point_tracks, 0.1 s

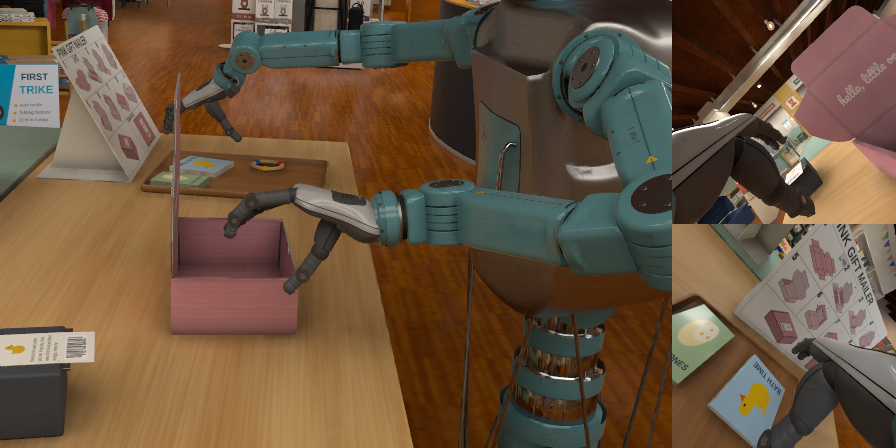R -284 -182 1981, 0 87 49, -96 -14 25, 96, tips 15 -34 109, 21 126 111, 4 127 111. L -85 36 1096, -74 65 15, 66 69 29, 85, tips 15 3 125, 21 -97 125, 4 -97 126. Base. Camera 1310, 6 -95 -31
0: (197.4, 84.0, 1.921)
1: (226.8, 140.5, 1.966)
2: (176.4, 134.1, 1.995)
3: (0.015, -0.034, 0.109)
4: (0.021, 0.126, 0.111)
5: (0.004, 0.127, 0.111)
10: (339.1, 186.9, 1.078)
11: (293.3, 283.9, 1.111)
12: (232.1, 223.0, 1.080)
13: (0.015, 0.003, 0.125)
14: (0.021, -0.097, 0.125)
15: (0.004, -0.097, 0.126)
base: (0.000, 0.000, 0.000)

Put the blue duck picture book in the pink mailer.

0: (197.1, 89.7, 1.926)
1: (226.5, 145.8, 1.971)
2: (176.1, 139.5, 1.999)
3: (0.015, -0.031, 0.112)
4: (0.021, 0.120, 0.115)
5: (0.004, 0.122, 0.115)
10: (339.0, 187.0, 1.078)
11: (293.3, 284.0, 1.111)
12: (231.9, 222.9, 1.080)
13: (0.015, 0.004, 0.125)
14: (0.021, -0.097, 0.126)
